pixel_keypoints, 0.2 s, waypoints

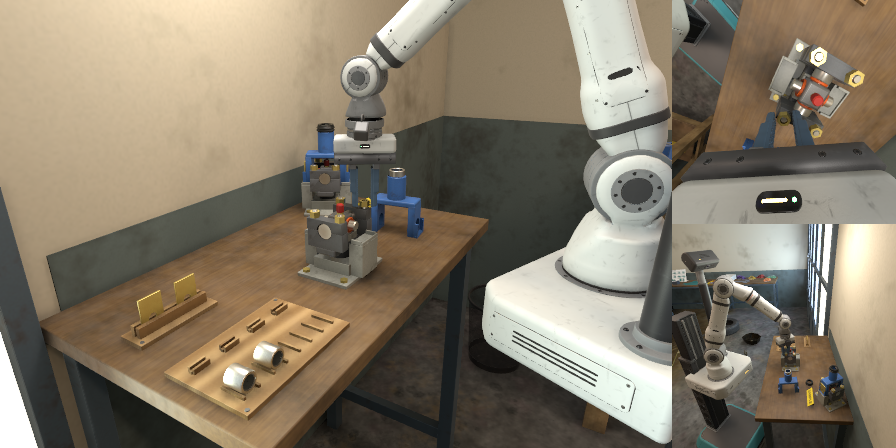R 54 -47 886, 2 93 35, -100 1 3, 24. Base. Camera 407, -2 -93 -36

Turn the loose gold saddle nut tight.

R527367500532460505523462494 B500500500
